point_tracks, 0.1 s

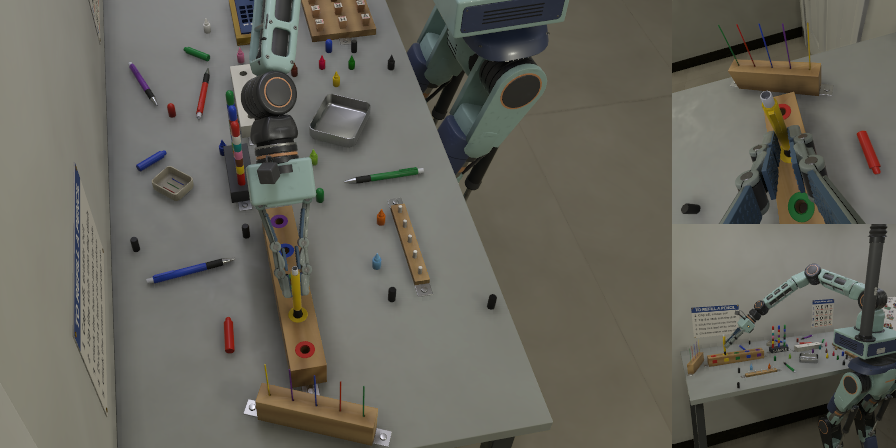R -62 88 1284, 13 99 5, -98 14 -13, 12. Base. Camera 1921, 0 -65 -76
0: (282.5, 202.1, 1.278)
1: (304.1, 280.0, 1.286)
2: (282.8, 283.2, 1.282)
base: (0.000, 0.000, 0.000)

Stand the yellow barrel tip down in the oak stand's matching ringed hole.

0: (283.6, 211.2, 1.292)
1: (301.2, 288.4, 1.304)
2: (288.2, 290.5, 1.301)
